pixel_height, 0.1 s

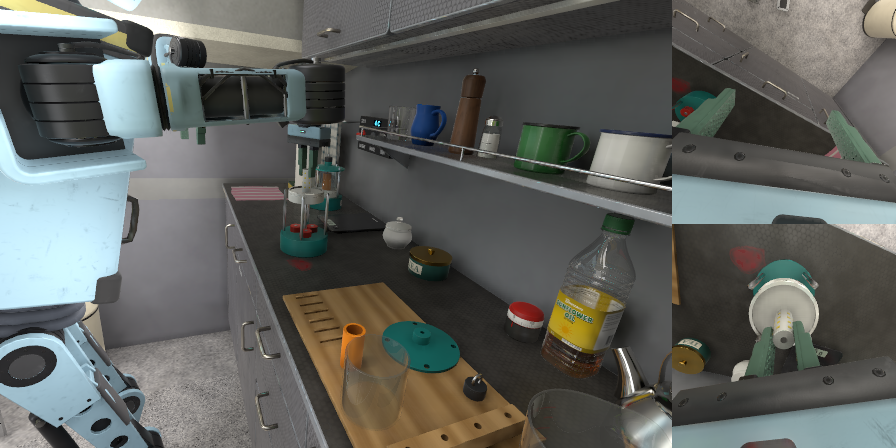R -64 178 941, 1 100 0, -80 1 59, 22. L -384 115 979, 0 100 0, -66 0 75, 110. Base. Camera 402, 3 32 95, 100 -8 0

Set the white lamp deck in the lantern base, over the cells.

R305188177500500501478 L191136288 B500500500
